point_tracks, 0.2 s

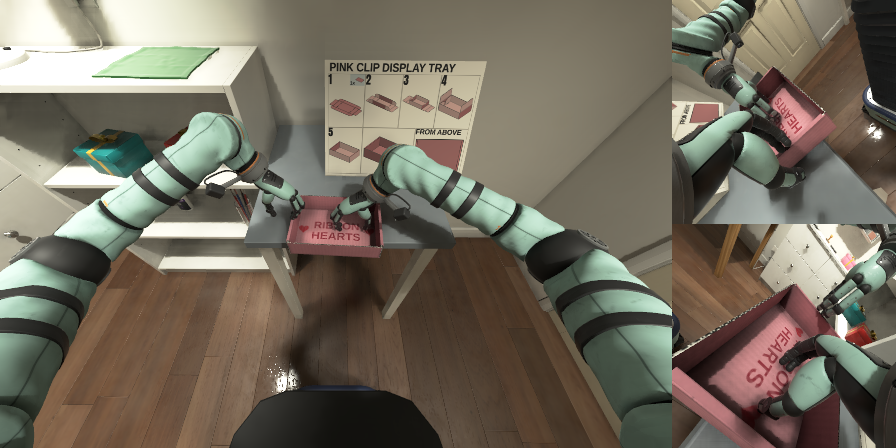R 41 6 566, 7 61 79, -100 -1 10, 51, tips 13 7 104, 18 71 105, 3 71 105. L -123 -24 524, -11 60 79, -99 -8 -8, 31, tips 13 -17 104, 17 -60 105, 4 -61 105. Base. Head 0 39. Camera 1268, 0 -61 -79
0: (350.4, 191.2, 0.471)
1: (365.5, 225.7, 0.562)
2: (337.3, 225.4, 0.569)
3: (0.013, 0.007, 0.104)
4: (0.018, 0.071, 0.105)
5: (0.003, 0.071, 0.105)
10: (278.0, 172.9, 0.429)
11: (271.4, 211.9, 0.522)
12: (293.6, 213.8, 0.526)
13: (0.013, -0.017, 0.104)
14: (0.017, -0.060, 0.105)
15: (0.004, -0.061, 0.105)
base: (0.000, 0.000, 0.000)
head: (0.001, 0.681)

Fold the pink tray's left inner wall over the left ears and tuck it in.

0: (349.3, 192.8, 0.476)
1: (365.9, 226.7, 0.566)
2: (336.4, 226.7, 0.574)
3: (0.013, 0.008, 0.104)
4: (0.019, 0.073, 0.105)
5: (0.003, 0.076, 0.106)
10: (278.5, 175.0, 0.434)
11: (271.4, 213.2, 0.527)
12: (293.5, 215.3, 0.531)
13: (0.013, -0.017, 0.105)
14: (0.017, -0.061, 0.105)
15: (0.003, -0.061, 0.105)
